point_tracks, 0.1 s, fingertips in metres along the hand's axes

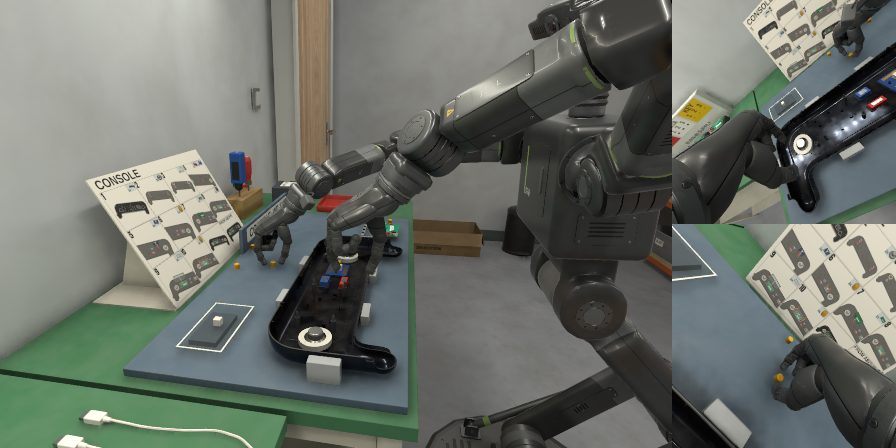R -155 88 969, -1 95 32, -100 2 -9, 14, tips 15 27 124, 15 67 125, 6 43 74, -10 40 66, -21 40 59. L 27 64 627, -1 95 32, 98 7 -18, 25, tips 15 -19 125, 15 -74 126, 7 -44 74, -10 -40 66, -21 -39 60. Base. Camera 428, 1 -95 -32
0: (269.5, 212.0, 0.930)
1: (278.7, 258.5, 0.971)
2: (264.8, 258.9, 0.968)
3 thumb: (0.015, 0.027, 0.124)
4 index: (0.015, 0.067, 0.125)
5 middle: (0.006, 0.043, 0.074)
6 ring: (-0.010, 0.040, 0.066)
7 little: (-0.021, 0.040, 0.059)
10: (354.1, 190.1, 0.589)
11: (366.2, 264.8, 0.623)
12: (338.5, 262.2, 0.632)
13 thumb: (0.015, -0.019, 0.125)
14 index: (0.015, -0.074, 0.126)
15 middle: (0.007, -0.044, 0.074)
16 ring: (-0.010, -0.040, 0.066)
17 little: (-0.021, -0.039, 0.060)
base: (0.000, 0.000, 0.000)

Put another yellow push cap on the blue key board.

0: (269.5, 213.6, 0.932)
1: (278.5, 259.9, 0.972)
2: (264.8, 260.3, 0.969)
7 little: (-0.022, 0.040, 0.059)
10: (354.2, 190.0, 0.589)
11: (366.4, 264.7, 0.623)
12: (338.6, 262.1, 0.632)
13 thumb: (0.015, -0.020, 0.125)
14 index: (0.015, -0.075, 0.126)
15 middle: (0.007, -0.043, 0.074)
16 ring: (-0.010, -0.040, 0.065)
